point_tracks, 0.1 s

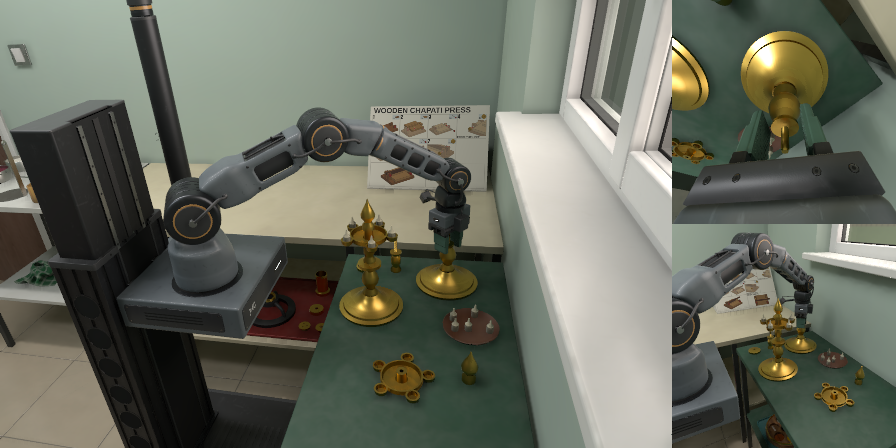R 287 51 1221, 7 88 47, 79 -33 51, 39. Base. Camera 757, -6 -88 -47
0: (449.2, 200.4, 1.165)
1: (439.1, 247.0, 1.206)
2: (454.8, 238.8, 1.236)
base: (0.000, 0.000, 0.000)

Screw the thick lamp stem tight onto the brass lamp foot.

0: (449.2, 200.4, 1.165)
1: (444.6, 248.6, 1.197)
2: (449.4, 237.3, 1.245)
